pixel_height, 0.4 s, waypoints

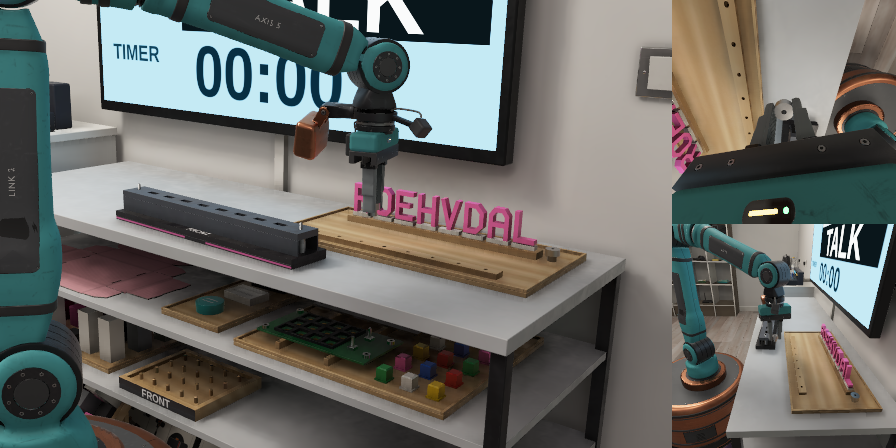R 68 299 1279, 0 100 0, -38 0 -93, 23. Base. Camera 416, 1 25 97, 100 -3 0

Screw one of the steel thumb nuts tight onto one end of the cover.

R316200112500447500477 B500500500
